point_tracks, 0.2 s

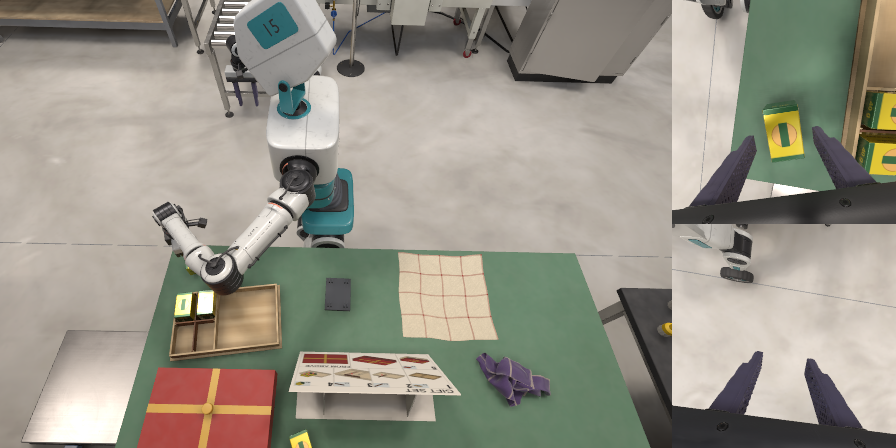R -382 -534 1566, -2 54 84, -100 -1 -2, 58. L -499 112 1258, -2 54 84, 32 80 -50, 78. Base. Camera 2017, 2 -53 -84
0: (242.4, 77.4, 1.465)
1: (256.9, 101.6, 1.567)
2: (239.0, 101.4, 1.565)
10: (181.9, 237.7, 1.157)
11: (195.1, 266.7, 1.233)
12: (191.9, 243.3, 1.282)
base: (0.000, 0.000, 0.000)

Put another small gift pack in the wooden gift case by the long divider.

0: (242.4, 77.4, 1.465)
1: (256.9, 101.6, 1.567)
2: (239.0, 101.4, 1.566)
10: (183.9, 240.7, 1.173)
11: (196.8, 269.3, 1.250)
12: (193.5, 246.0, 1.299)
